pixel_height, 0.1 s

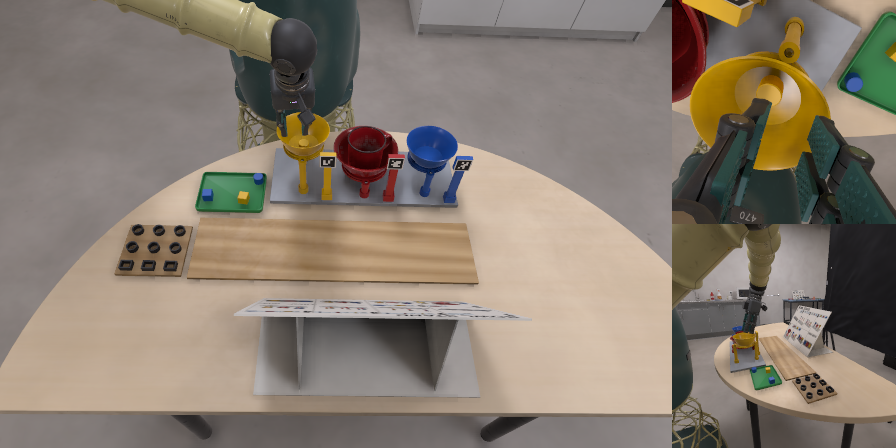R -69 625 719, -4 95 31, -99 0 -13, 32. Camera 827, 3 81 58, 100 -4 0

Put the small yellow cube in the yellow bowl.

R281119217484506499504
